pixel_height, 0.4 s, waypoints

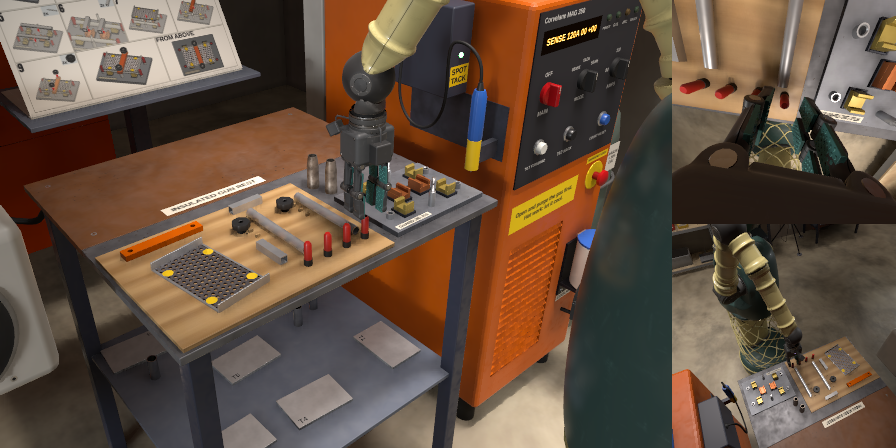R 50 560 1009, -1 100 0, 83 0 55, 36. Camera 646, 0 52 86, 100 1 0

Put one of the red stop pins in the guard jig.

R364208071
